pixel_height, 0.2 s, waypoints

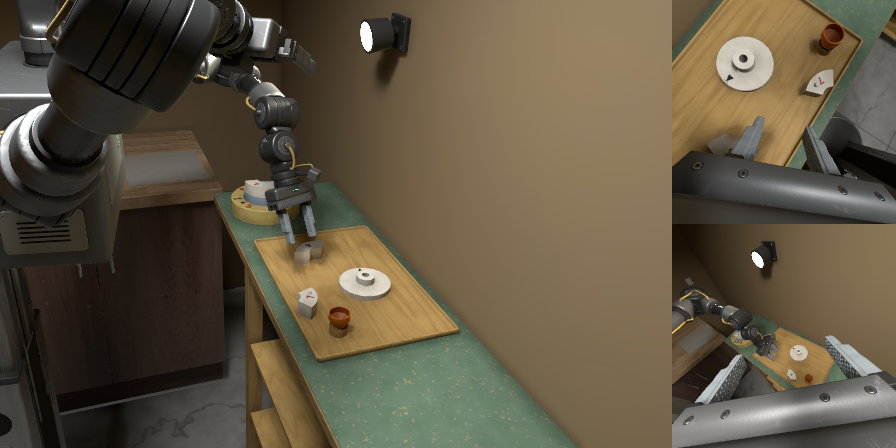R -82 213 940, 40 50 77, 90 -7 -42, 110. L -39 672 1228, 29 90 -31, -74 1 -68, 53. Base. Camera 797, 3 46 89, 100 -6 0

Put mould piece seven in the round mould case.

R274062584 L302242122500519500500 B500500500
